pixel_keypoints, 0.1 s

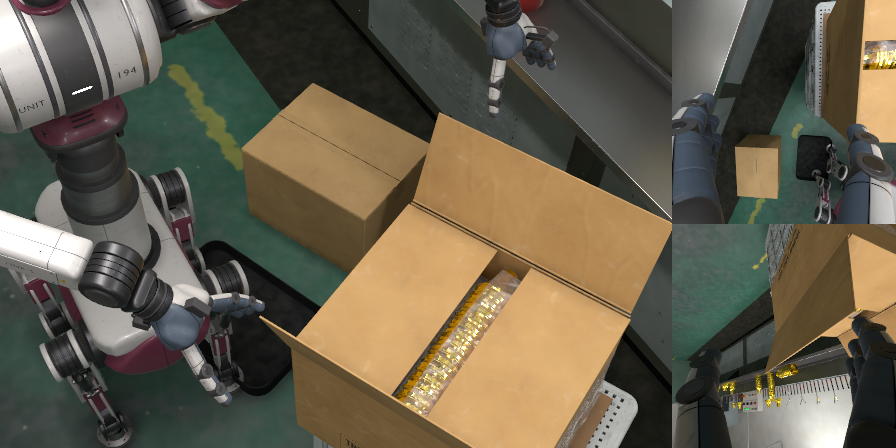R -152 187 1420, 65 51 56, 18 -82 54, 126, tips 0 -75 145, 23 74 147, 0 74 147, -23 74 147. L 334 -258 1752, 29 68 67, -64 66 -39, 126, tips 0 76 145, 23 -74 147, 0 -74 147, -23 -74 147. Camera 2322, 0 -62 -79

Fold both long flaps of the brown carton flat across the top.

R346675501405788495417657500 L689226508682342505722267506
